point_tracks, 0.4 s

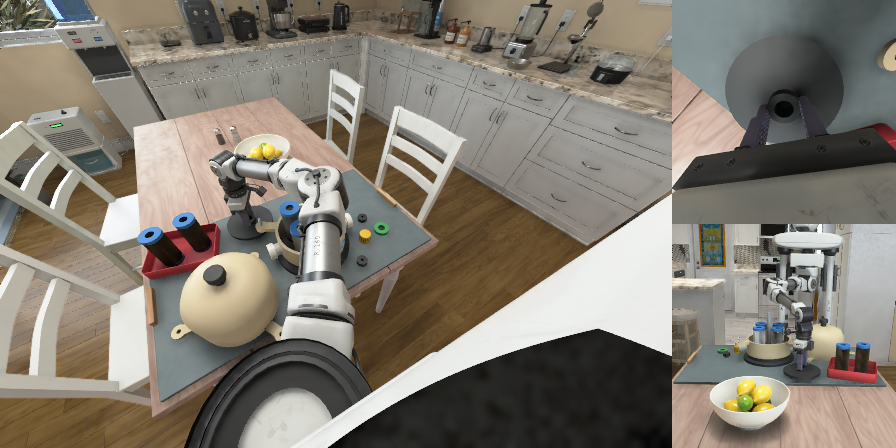R -316 -24 812, 0 65 76, 11 76 -64, 41. Base. Head -27 49. Camera 652, 0 -66 -75
0: (236.5, 191.2, 0.720)
1: (248.9, 210.1, 0.831)
2: (246.4, 222.6, 0.792)
base: (0.000, 0.000, 0.000)
head: (-0.471, 0.855)

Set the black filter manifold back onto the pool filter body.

0: (232.4, 181.8, 0.691)
1: (245.6, 203.7, 0.799)
2: (243.3, 214.2, 0.766)
head: (-0.469, 0.855)
